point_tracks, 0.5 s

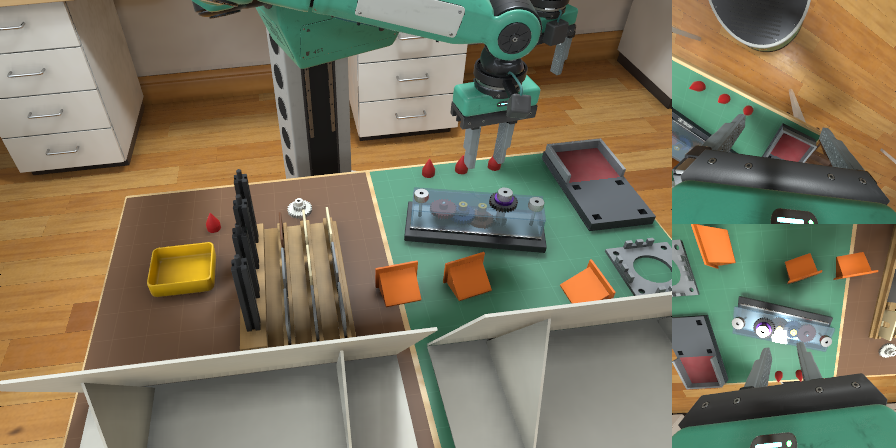R 229 -104 856, 4 73 68, -97 18 -14, 37. L 363 -277 1034, 4 73 68, 90 -32 29, 110. Camera 673, -5 -73 -68
0: (496.3, 85.4, 0.774)
1: (501.3, 152.4, 0.860)
2: (466.3, 158.6, 0.852)
10: (544.1, 10.0, 0.952)
11: (557.9, 65.4, 1.052)
12: (501.8, 82.8, 1.015)

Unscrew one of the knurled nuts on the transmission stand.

0: (524.7, 106.1, 0.785)
1: (527.6, 179.9, 0.854)
2: (492.7, 167.2, 0.880)
10: (544.0, 9.9, 0.952)
11: (557.9, 65.4, 1.053)
12: (501.8, 82.8, 1.015)
